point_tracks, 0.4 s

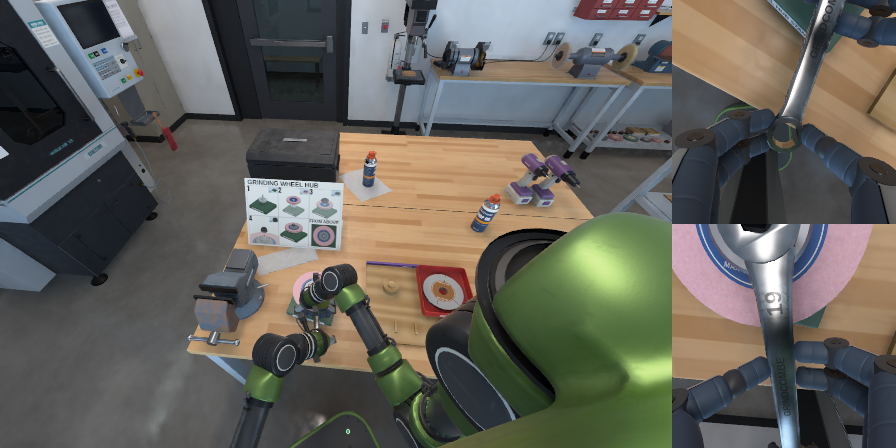R -64 295 832, -1 65 76, 99 -7 7, 16, tips 0 -18 130, 12 15 130, -12 15 130. L -55 365 747, 4 49 87, 94 -32 14, 20, tips 0 21 145, 12 -16 146, -12 -16 145. Base. Camera 1836, 0 -68 -74
0: (313.7, 297.1, 0.742)
1: (310.2, 313.4, 0.831)
2: (321.1, 312.4, 0.834)
3: (0.000, -0.018, 0.130)
4: (0.012, 0.015, 0.130)
5: (-0.012, 0.015, 0.130)
10: (311.5, 343.5, 0.643)
11: (322.9, 344.2, 0.750)
12: (310.1, 349.5, 0.745)
13: (0.000, 0.021, 0.145)
14: (0.012, -0.016, 0.146)
15: (-0.012, -0.016, 0.145)
base: (0.000, 0.000, 0.000)

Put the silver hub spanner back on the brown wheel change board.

0: (315.0, 297.8, 0.741)
1: (313.7, 313.8, 0.831)
2: (319.9, 313.0, 0.833)
3: (0.000, -0.012, 0.127)
4: (0.012, 0.010, 0.128)
5: (-0.012, 0.013, 0.130)
10: (316.5, 343.8, 0.643)
11: (323.8, 345.2, 0.749)
12: (315.9, 349.0, 0.745)
13: (0.000, 0.000, 0.136)
14: (0.012, -0.003, 0.140)
15: (-0.012, -0.007, 0.142)
